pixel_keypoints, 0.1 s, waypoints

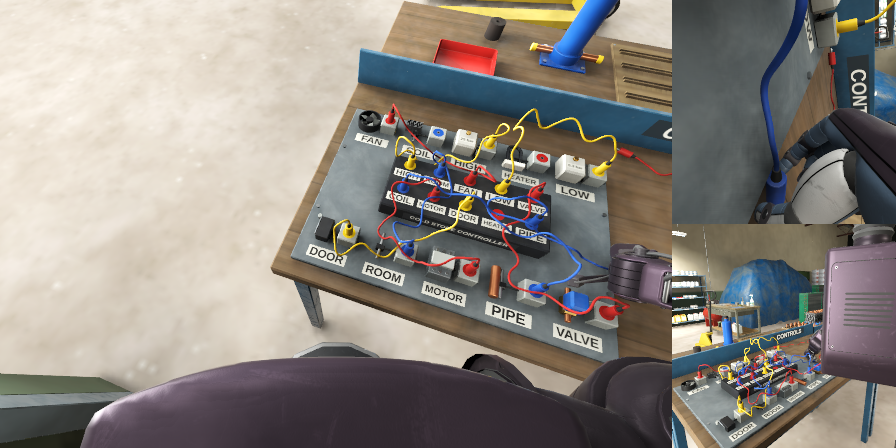R 578 104 621, 53 58 61, 39 -81 43, 17, tips 13 19 105, 13 60 106, 6 37 62, -8 34 56, -18 33 50. Base. Head 0 62. Camera 614, 0 -47 -88

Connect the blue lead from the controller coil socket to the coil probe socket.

R784527499782584503782565497t500506500i500494500m500500500r500500500l501500499 B500500500 E501500
